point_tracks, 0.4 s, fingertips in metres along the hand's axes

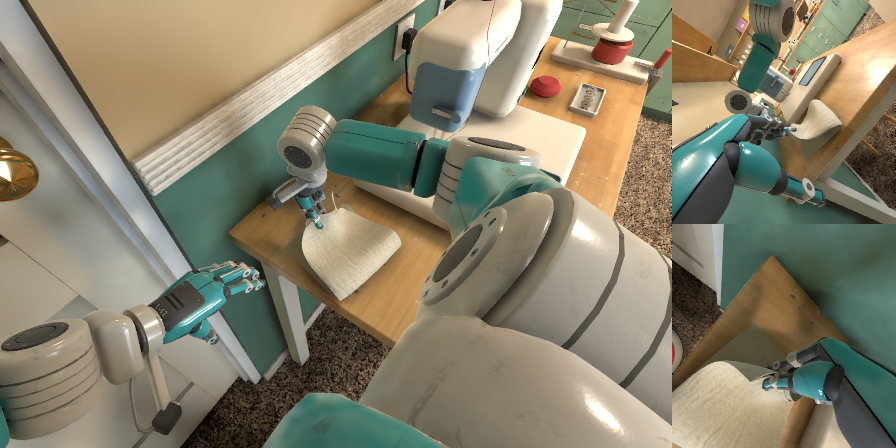R -32 -4 546, 34 80 49, -50 -28 82, 0, tips 11 22 84, 17 32 83, 1 31 84, -9 30 81, -14 25 36. L -110 93 376, 26 32 91, -60 79 -10, 63, tips 10 8 81, 14 -69 82, 3 -69 83, -8 -70 80, -19 -69 68. Head -55 52. Camera 1254, 0 -61 -79
0: (283.5, 151.7, 0.488)
1: (317.9, 222.1, 0.538)
2: (312.1, 218.6, 0.554)
3 thumb: (0.011, 0.022, 0.084)
4 index: (0.017, 0.032, 0.083)
5 middle: (0.001, 0.031, 0.084)
6 ring: (-0.009, 0.030, 0.081)
7 little: (-0.014, 0.025, 0.036)
10: (152.3, 294.0, 0.267)
11: (209.9, 340.0, 0.372)
12: (258.3, 277.3, 0.380)
13 thumb: (0.010, 0.008, 0.081)
14 index: (0.014, -0.069, 0.082)
15 middle: (0.003, -0.069, 0.083)
16 ring: (-0.008, -0.070, 0.080)
17 little: (-0.019, -0.069, 0.068)
head: (-0.960, 0.908)

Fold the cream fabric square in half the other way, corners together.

0: (279.6, 157.1, 0.506)
1: (314.7, 224.8, 0.553)
2: (309.3, 221.6, 0.570)
3 thumb: (0.012, 0.047, 0.075)
4 index: (0.012, 0.022, 0.078)
5 middle: (0.004, 0.024, 0.080)
6 ring: (-0.009, 0.029, 0.081)
10: (152.3, 294.0, 0.267)
11: (209.9, 339.9, 0.372)
12: (258.3, 277.3, 0.380)
head: (-0.962, 0.905)
